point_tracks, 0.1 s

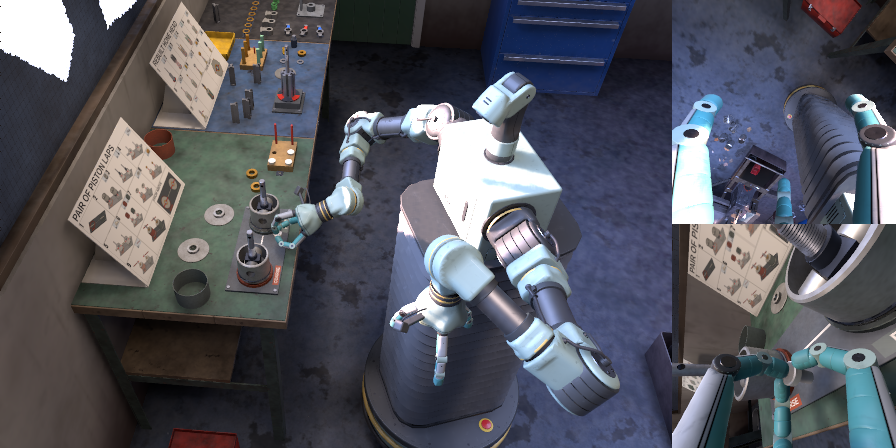R -181 28 1763, -90 39 18, 41 62 67, 12, tips 0 -3 129, 17 8 131, -17 8 131. L 187 223 1168, -2 68 73, -87 -38 33, 142, tips 0 82 147, 71 -41 147, -71 -41 147. Base. Camera 1390, 2 -68 -73
0: (309.5, 216.5, 1.742)
1: (269.9, 229.5, 1.753)
2: (275.0, 236.1, 1.774)
3: (0.000, -0.003, 0.129)
4: (0.017, 0.008, 0.131)
5: (-0.017, 0.008, 0.131)
10: (441.9, 302.9, 1.080)
11: (394.7, 321.2, 1.194)
12: (472.4, 358.3, 1.141)
13: (0.000, 0.082, 0.147)
14: (0.071, -0.041, 0.147)
15: (-0.071, -0.041, 0.147)
base: (0.000, 0.000, 0.000)

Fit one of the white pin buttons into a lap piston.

0: (301.9, 206.9, 1.706)
1: (267.6, 226.3, 1.745)
2: (272.1, 231.2, 1.751)
3: (0.000, -0.001, 0.127)
4: (0.008, 0.005, 0.126)
5: (-0.008, 0.005, 0.125)
10: (442.0, 302.9, 1.080)
11: (394.8, 321.3, 1.194)
12: (472.5, 358.4, 1.141)
